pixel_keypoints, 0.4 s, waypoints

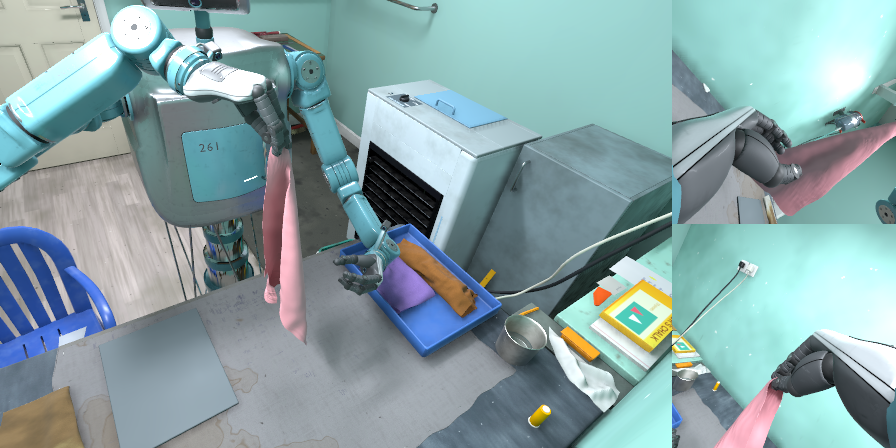R -79 -115 545, 48 74 47, 71 -2 -70, 0, tips 15 41 125, 21 50 125, 4 45 124. L 16 98 823, -80 -16 -58, -37 -62 69, 29, tips 15 -25 124, 21 -69 126, 4 -68 125. Base. Camera 814, 9 -77 -64

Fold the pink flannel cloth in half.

R392261500t503525489i498483492m501494497 L546574500501553503512580497t500501500i500500500m500500500
